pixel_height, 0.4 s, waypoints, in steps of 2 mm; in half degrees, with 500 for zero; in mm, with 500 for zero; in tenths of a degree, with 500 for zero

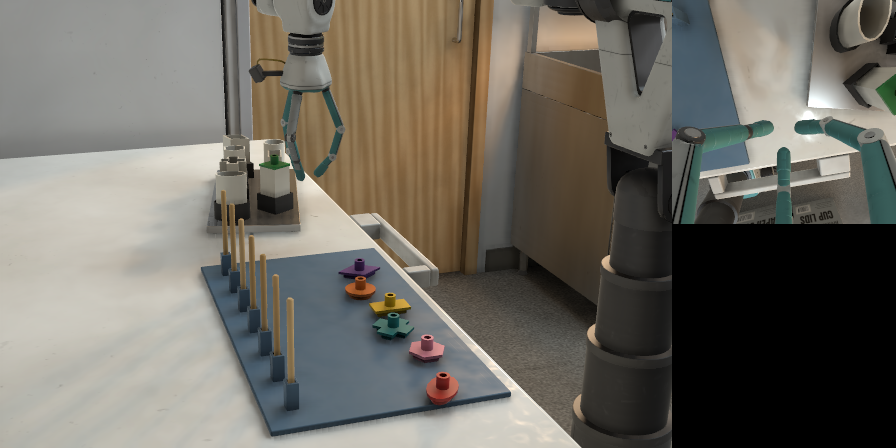R -50 434 1469, -1 100 2, 38 -2 92, 27, tips 0 -20 200, 17 10 200, -17 10 199. Base. Camera 1425, 0 34 94, 100 0 0

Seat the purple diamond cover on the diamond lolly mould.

R353227472497501499501t500500500i500500500m500500500 B500500500
